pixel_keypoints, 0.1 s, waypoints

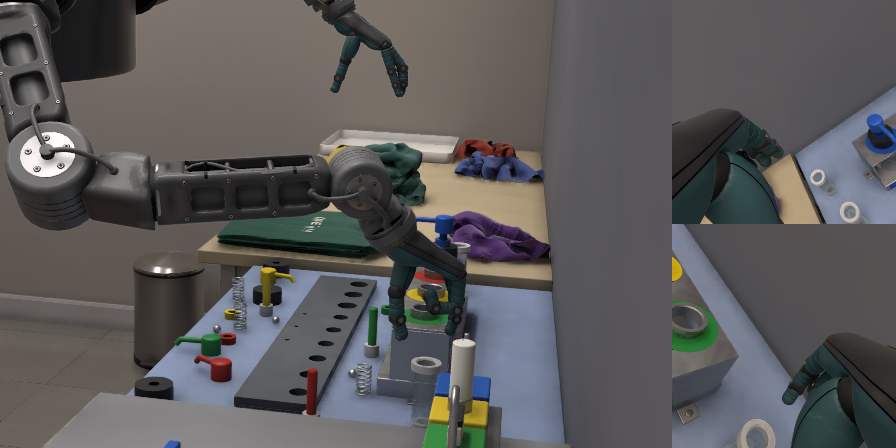R 115 132 1295, -3 97 22, 94 -5 33, 33, tips 15 13 124, 15 80 125, 6 43 74, -10 40 66. L 57 -247 1856, -4 97 23, -98 -8 17, 96, tips 15 12 123, 21 -106 124, 4 -106 125, -13 -107 122. Base. Camera 559, 4 -97 -23

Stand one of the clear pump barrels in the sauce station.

R595544505571682505609677506t500500500i500500500m500500500r500500500 L533197500 B500500500
